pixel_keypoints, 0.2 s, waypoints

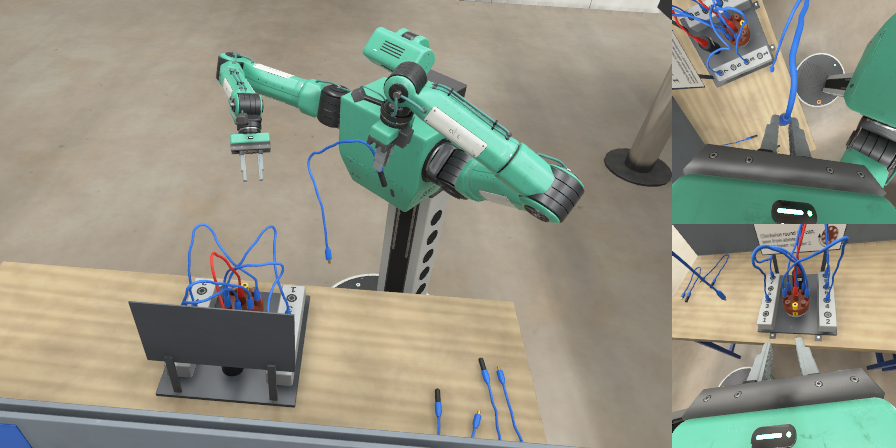R -236 -134 1507, 9 99 -10, -99 7 -15, 34. L 102 -139 1207, -17 66 73, 59 -53 62, 15. Base. Camera 1219, 4 -75 -66

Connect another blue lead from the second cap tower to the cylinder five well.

R414367500 L538332505531392502524397512 B500500500
